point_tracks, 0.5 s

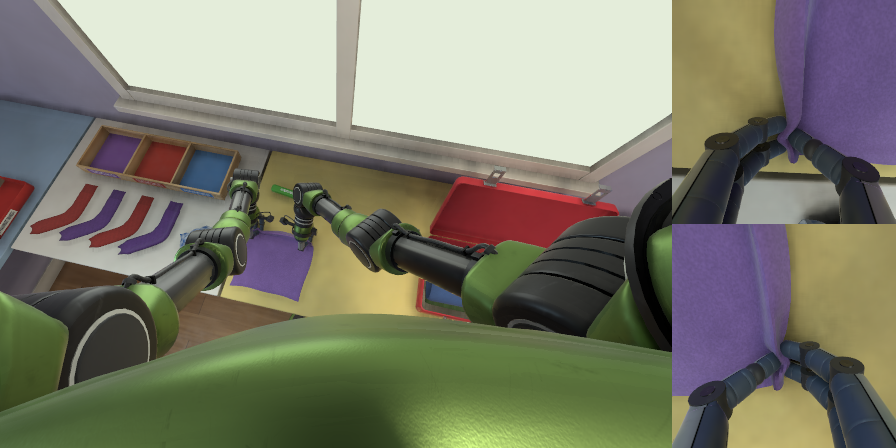R -108 60 1031, -1 39 92, 30 -88 38, 0, tips 0 -12 144, 12 5 146, -12 5 147. L -292 19 1046, 0 39 92, -21 90 -38, 0, tips 0 12 145, 12 -6 147, -12 -3 147. Base. Head -6 69. Camera 1001, 0 -36 -93
0: (302.5, 227.1, 0.921)
1: (304.6, 241.9, 1.027)
2: (306.4, 237.0, 1.035)
3: (0.000, -0.012, 0.144)
4: (0.012, 0.005, 0.146)
5: (-0.012, 0.005, 0.147)
10: (247.6, 214.5, 0.936)
11: (255.8, 230.5, 1.043)
12: (257.5, 225.6, 1.050)
13: (0.000, 0.012, 0.145)
14: (0.012, -0.006, 0.147)
15: (-0.012, -0.003, 0.147)
base: (0.000, 0.000, 0.000)
head: (-0.098, 1.201)

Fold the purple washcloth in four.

0: (301.5, 228.2, 0.911)
1: (304.4, 241.4, 1.020)
2: (306.2, 236.3, 1.027)
3: (0.000, 0.009, 0.134)
4: (0.012, -0.012, 0.137)
5: (-0.012, -0.013, 0.137)
10: (246.1, 215.4, 0.927)
11: (255.1, 229.9, 1.036)
12: (256.7, 224.9, 1.043)
13: (0.000, -0.011, 0.133)
14: (0.012, 0.014, 0.136)
15: (-0.012, 0.018, 0.136)
head: (-0.096, 1.200)
